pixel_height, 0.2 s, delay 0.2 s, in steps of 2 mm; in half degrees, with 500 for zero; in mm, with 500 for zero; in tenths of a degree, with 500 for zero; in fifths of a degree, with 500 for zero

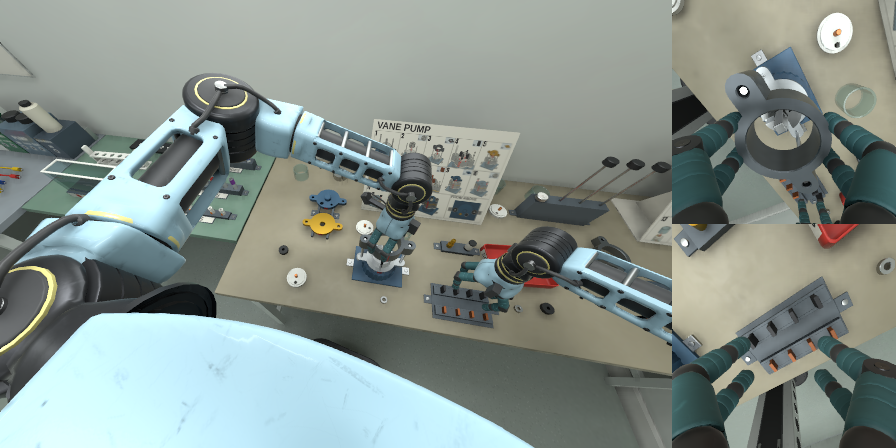R 346 562 167, 0 100 0, 75 1 -66, 61, tips 18 -38 131, 19 39 131, -19 39 131, -19 -39 131. L 130 502 274, 0 100 -1, 63 0 77, 70, tips 19 42 130, 19 -44 131, -19 -44 131, -19 43 131. Base. Head 21 57. Camera 1443, 0 84 55, 100 0 0

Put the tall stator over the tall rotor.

R473289440500500500499t500499499i500500500m500501500r500500500 L383249445500500500486t499462491i502558478m502557478r502444477 B500500500
